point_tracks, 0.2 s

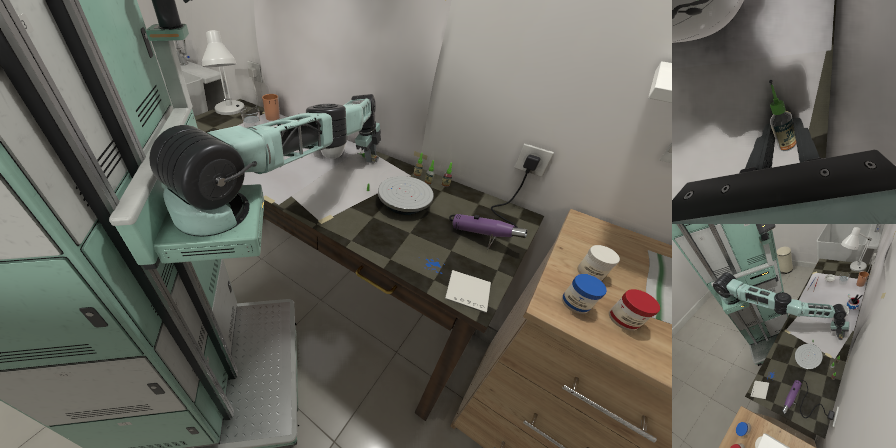R 139 -266 1312, 20 62 76, 51 -73 45, 27. Camera 707, 1 -74 -67
0: (366.3, 130.0, 1.221)
1: (367.6, 159.1, 1.301)
2: (373.1, 151.6, 1.323)

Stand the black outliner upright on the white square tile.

0: (367.2, 124.6, 1.205)
1: (368.5, 154.4, 1.286)
2: (374.0, 146.9, 1.307)
